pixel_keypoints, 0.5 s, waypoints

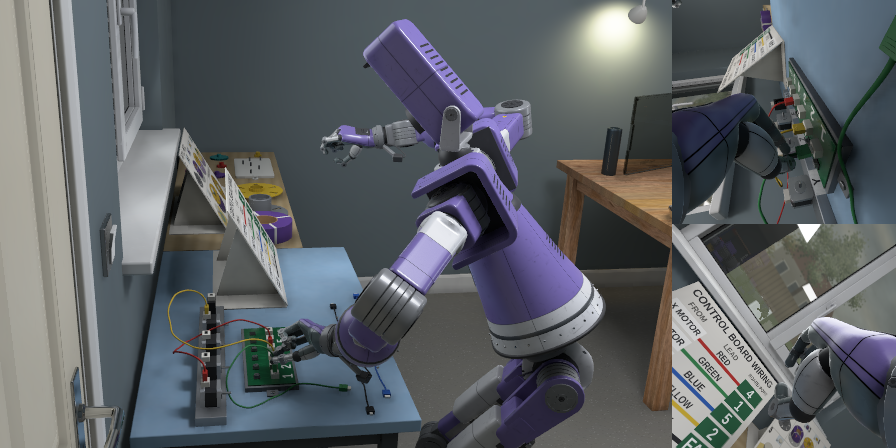R -21 -181 2108, -70 57 44, -71 -51 -48, 14, tips 17 27 106, 17 67 108, 7 43 74, -10 40 66. L -125 277 1595, -89 44 12, 9 43 -90, 0, tips 15 -37 124, 16 -58 125, 7 -44 74, -10 -41 66. Base. Camera 843, 3 -95 -32

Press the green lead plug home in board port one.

R522361500497407501486395499t499500500i500501500m500500500r500500500 L491666502442707500441696504t500492500i501508500m499501499r501500499 B500500500
